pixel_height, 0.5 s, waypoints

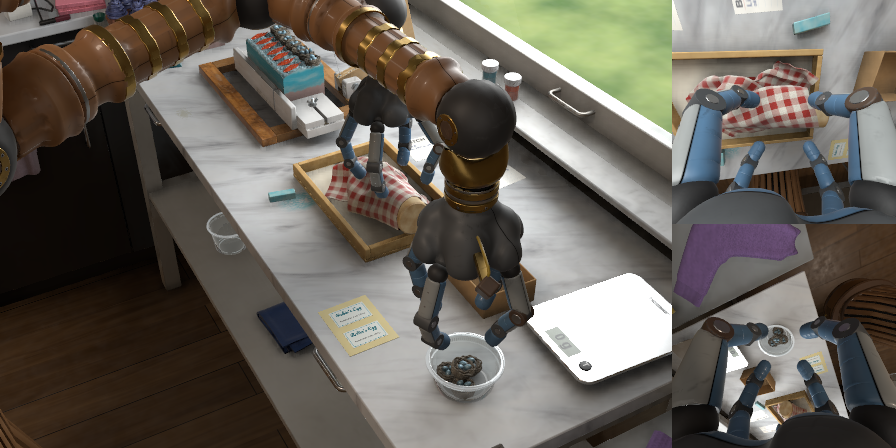R 127 762 803, 0 100 0, -75 0 66, 68, tips 0 -44 179, 44 0 179, 0 43 179, -44 0 179. L 64 859 1270, 6 99 -11, 94 -9 -34, 97, tips 0 59 179, 59 0 179, 0 -58 179, -58 0 179. Base. Camera 965, -2 61 80, 100 4 0

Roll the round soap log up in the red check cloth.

R462315203499500500499t500500499i500500500m500500500r500500500 L387175086502499501501t500500500i501500500m500500500r500500500 B500500500
